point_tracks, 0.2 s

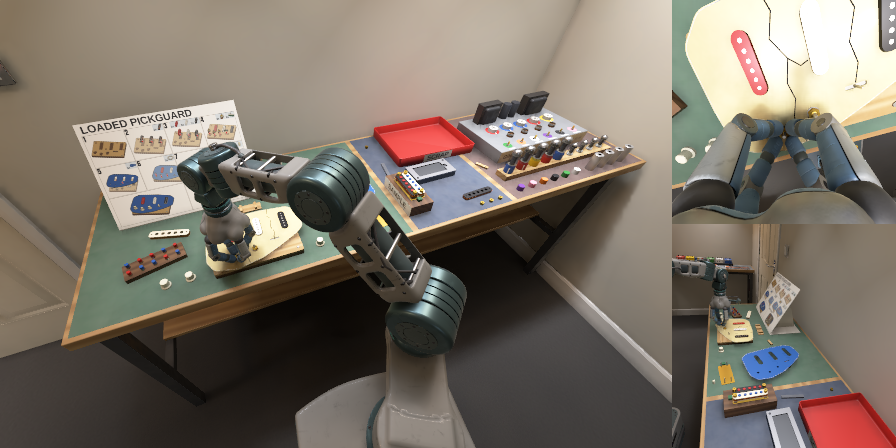R -257 77 755, 0 69 72, 74 49 -47, 11, tips 0 -15 157, 16 0 157, 0 16 157, -16 0 157. Base. Head -13 47. Camera 646, 0 -69 -73
0: (223.1, 220.3, 0.668)
1: (232.5, 249.3, 0.762)
2: (239.5, 255.8, 0.748)
3: (0.000, -0.015, 0.157)
4: (0.016, 0.000, 0.157)
5: (0.000, 0.016, 0.157)
6: (-0.016, 0.000, 0.157)
base: (0.000, 0.000, 0.000)
head: (-0.230, 0.813)

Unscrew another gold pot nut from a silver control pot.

0: (222.4, 218.3, 0.663)
1: (231.0, 246.6, 0.760)
2: (240.1, 255.3, 0.740)
3: (0.000, -0.021, 0.157)
4: (0.022, 0.000, 0.157)
5: (0.000, 0.022, 0.157)
6: (-0.022, 0.000, 0.157)
